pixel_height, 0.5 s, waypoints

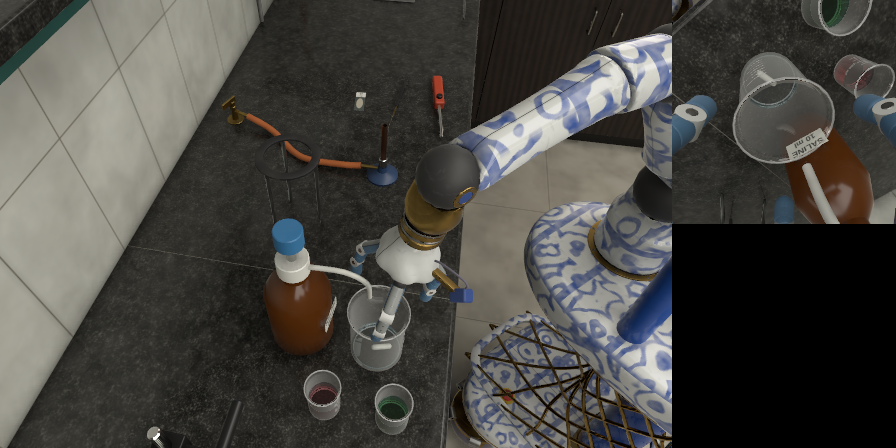R 59 664 403, -23 97 -5, -95 -24 -22, 114, tips 0 -64 147, 57 33 147, -57 33 147. Camera 828, -2 77 64, 100 3 0

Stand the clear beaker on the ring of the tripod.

R388298161500501504524t500493500i508505500m492504500
